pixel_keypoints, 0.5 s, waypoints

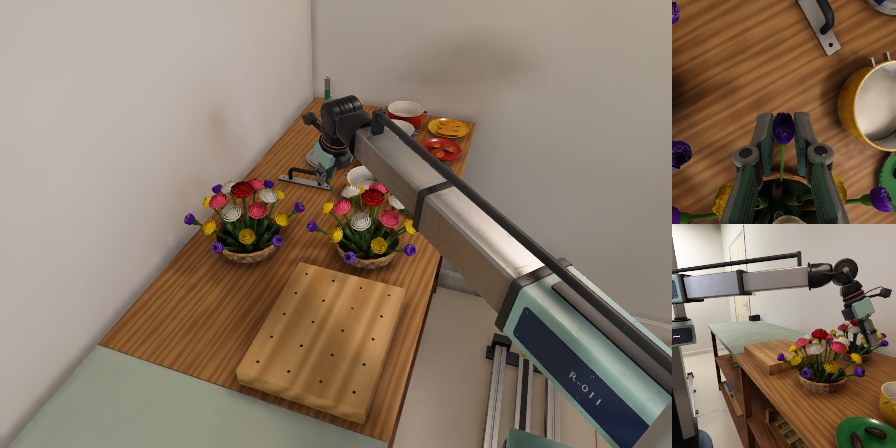R -26 -120 1209, -17 45 88, 75 -52 41, 16. Camera 773, 1 -77 -64

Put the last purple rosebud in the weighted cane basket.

R499392500487438501496429498
